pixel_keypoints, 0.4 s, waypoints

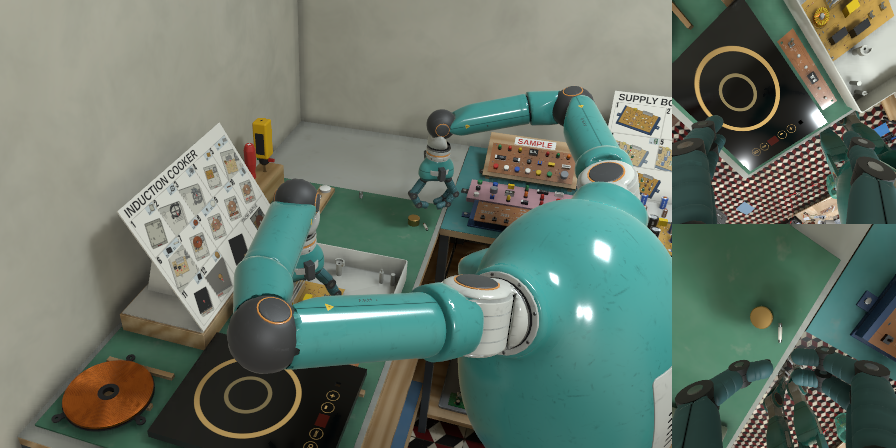R 249 -44 1693, -2 83 55, 97 -11 20, 17, tips 0 -19 130, 12 15 130, -12 15 131. L -62 158 1169, 0 83 55, 85 -30 44, 126, tips 0 75 145, 12 -74 147, -12 -74 147. Base. Camera 976, 1 -83 -55

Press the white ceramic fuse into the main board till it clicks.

R599415502588476502599474501t500502500i500500500m500500500 L463550500499609501429653499 B500500500
